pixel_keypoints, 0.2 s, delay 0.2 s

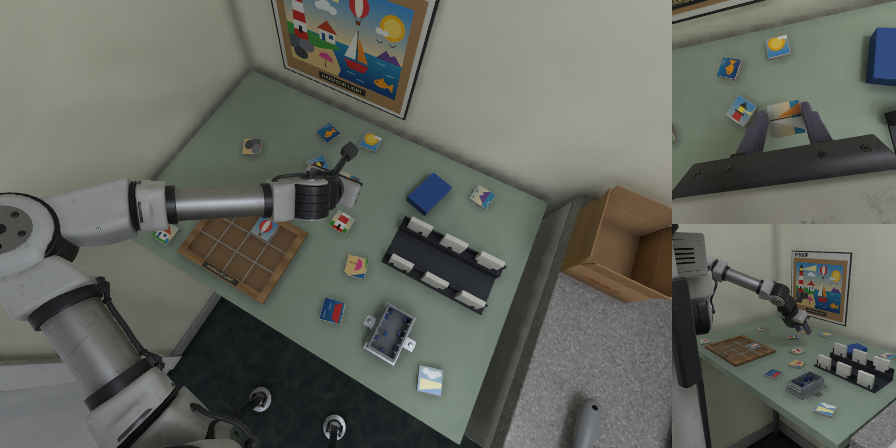R 18 -104 727, 28 -28 92, 91 39 -16, 47. Base. Camera 1561, -1 -36 -93

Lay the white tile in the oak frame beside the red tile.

R451455487476438482492463475 B500500500
